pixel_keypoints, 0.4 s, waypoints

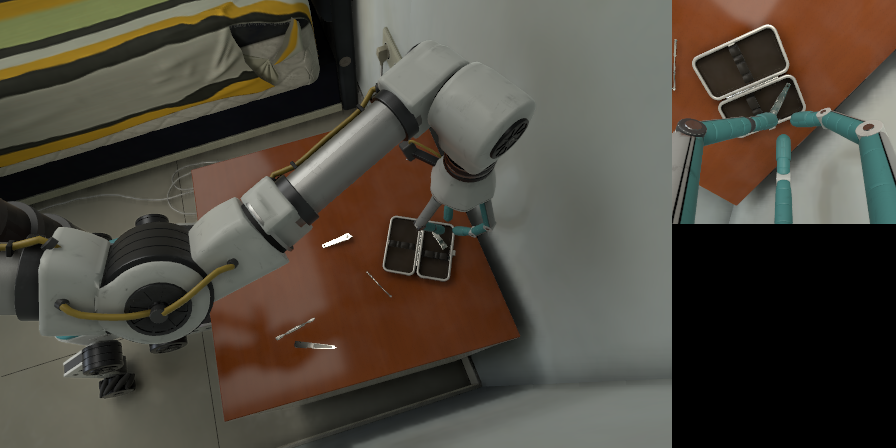R 189 1 665, 14 37 92, 89 -45 4, 16, tips 0 -14 199, 13 7 200, -13 7 200. Base. Camera 702, -10 -39 -92

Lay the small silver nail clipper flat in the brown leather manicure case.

R637424423626482437643468430t500500500i500500500m500500500
